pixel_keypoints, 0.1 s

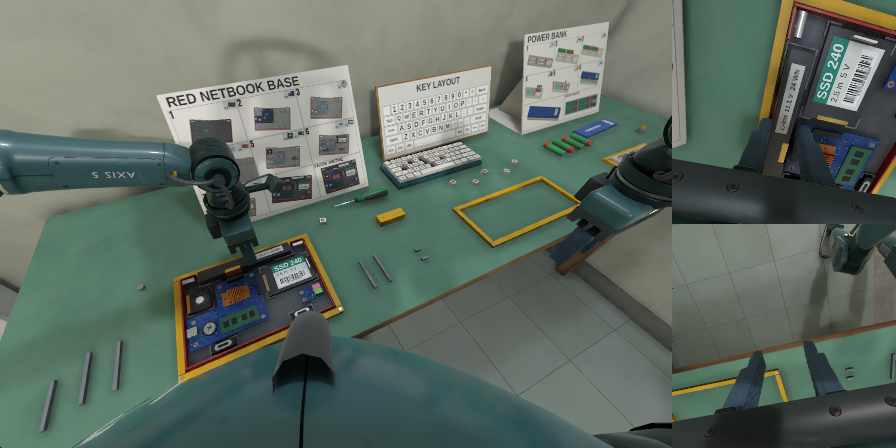R 364 40 406, -1 67 74, -91 30 -28, 43. L -176 55 533, -1 67 74, 42 68 -60, 29. Base. Head -5 48. Camera 1302, 0 -67 -74

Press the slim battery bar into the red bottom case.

R801448499 L364471422392564414385517455 B500500500
